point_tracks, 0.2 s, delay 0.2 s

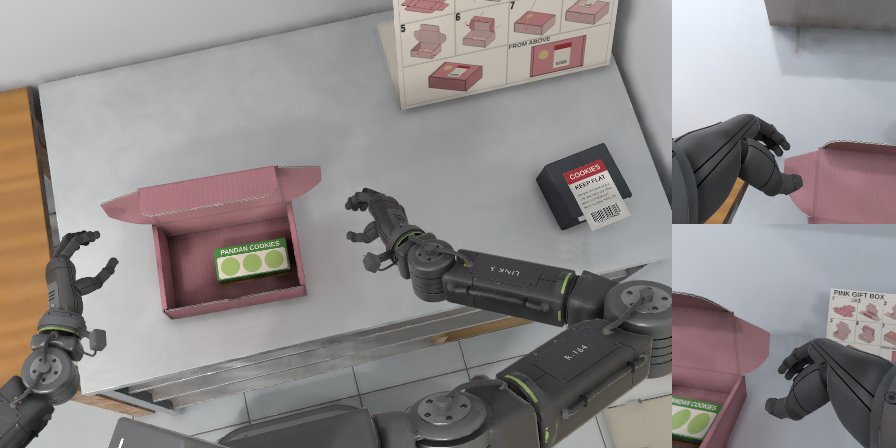R 27 -6 1285, -60 14 79, 3 -98 20, 34, tips 12 16 105, 18 63 105, 4 63 105, -10 64 102, -23 65 92. L -352 40 1198, 48 -50 72, 56 81 19, 34, tips 12 -16 105, 17 -63 106, 3 -63 105, -11 -63 102, -23 -65 92. Base. Camera 1402, 0 -29 -96
0: (400.7, 207.9, 1.190)
1: (351.1, 236.0, 1.280)
2: (351.9, 203.1, 1.290)
3: (0.012, 0.016, 0.105)
4: (0.018, 0.063, 0.105)
5: (0.004, 0.063, 0.105)
6: (-0.010, 0.064, 0.102)
7: (-0.023, 0.065, 0.092)
10: (40.8, 294.6, 1.111)
11: (111.5, 264.2, 1.203)
12: (89.5, 235.2, 1.192)
13: (0.012, -0.016, 0.105)
14: (0.017, -0.063, 0.106)
15: (0.003, -0.063, 0.105)
16: (-0.011, -0.063, 0.102)
17: (-0.023, -0.065, 0.092)
base: (0.000, 0.000, 0.000)

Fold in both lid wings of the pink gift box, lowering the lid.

0: (407.7, 181.6, 1.197)
1: (344.7, 202.2, 1.271)
2: (351.1, 170.7, 1.284)
4: (0.017, 0.063, 0.105)
10: (8.1, 264.3, 1.140)
11: (87.3, 246.9, 1.224)
12: (67.0, 218.9, 1.229)
14: (0.018, -0.063, 0.106)
17: (-0.023, -0.064, 0.092)
